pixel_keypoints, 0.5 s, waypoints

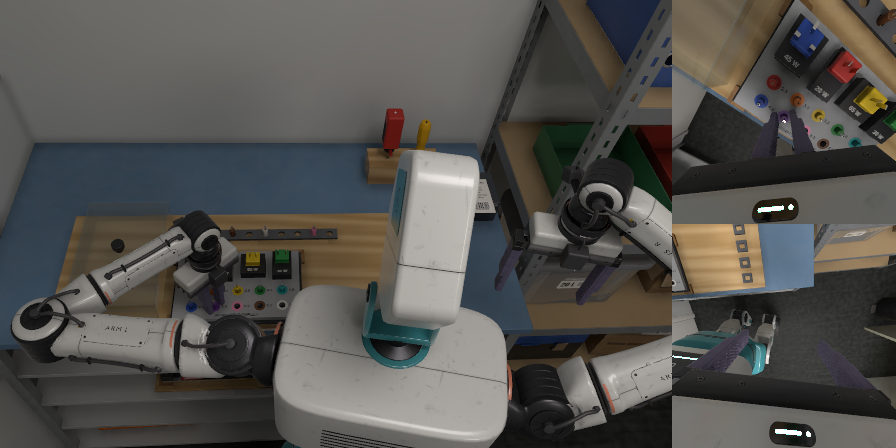R 349 110 991, -7 62 78, 98 17 -5, 128. L -269 175 1279, -6 62 78, 66 -56 50, 21. Base. Camera 2030, 7 -62 -78

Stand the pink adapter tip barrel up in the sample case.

R728533500 L376547479390585482372605479 B500500500
